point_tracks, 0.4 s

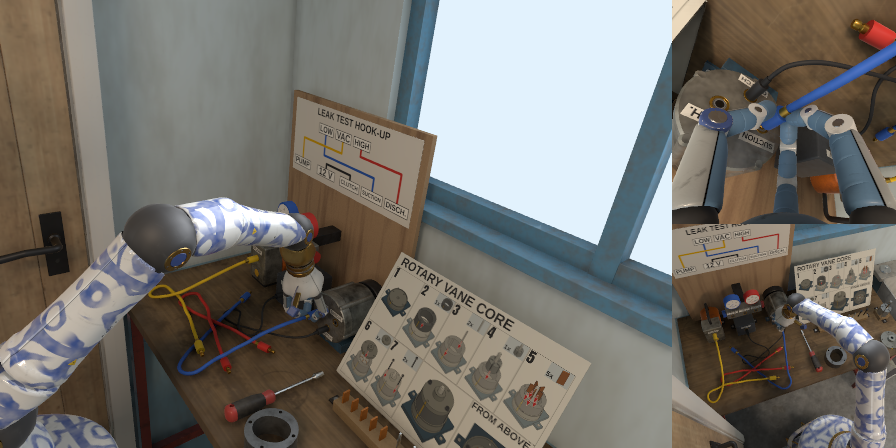R -64 206 1108, 7 76 65, -77 -37 52, 9, tips 0 -17 146, 5 8 143, -5 9 142. Base. Camera 1536, 10 -91 -41
0: (301.4, 276.4, 1.030)
1: (311.8, 315.0, 1.100)
2: (302.7, 309.2, 1.115)
3: (0.000, -0.017, 0.146)
4: (0.005, 0.008, 0.143)
5: (-0.005, 0.009, 0.142)
base: (0.000, 0.000, 0.000)

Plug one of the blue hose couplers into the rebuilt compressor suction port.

0: (303.1, 277.0, 1.033)
1: (318.6, 315.5, 1.102)
2: (303.1, 306.1, 1.126)
3: (0.000, 0.014, 0.125)
4: (-0.025, -0.014, 0.113)
5: (0.021, -0.011, 0.116)
